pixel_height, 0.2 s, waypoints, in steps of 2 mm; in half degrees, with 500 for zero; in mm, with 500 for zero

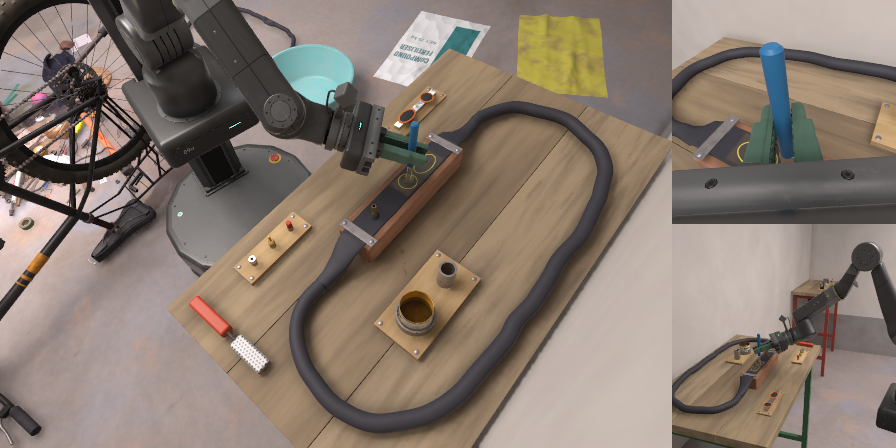R 79 542 463, 93 31 -18, -20 1 -98, 12. Camera 1462, -9 84 53, 99 11 0

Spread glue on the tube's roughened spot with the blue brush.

R432139460501500502488
